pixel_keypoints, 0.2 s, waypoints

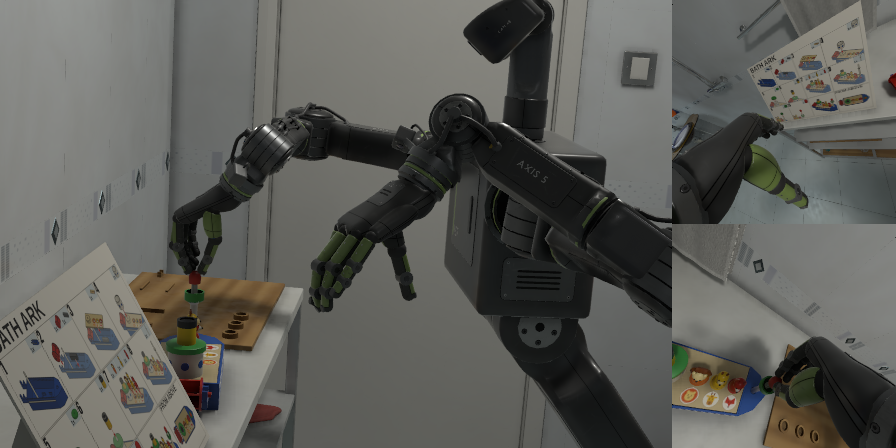R -225 66 1791, -6 98 21, -98 -10 17, 6, tips 15 36 124, 21 57 126, 4 56 125, -12 57 121, -27 59 109. L 33 81 1299, -5 98 20, 90 -4 42, 96, tips 15 12 123, 21 -106 124, 4 -106 125, -13 -107 122, -28 -104 102. Base. Camera 613, 6 -98 -21

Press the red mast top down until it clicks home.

R362453500365564500354561500t500505498i499496498m500499499r500496500l500494500 L533451500 B500500500
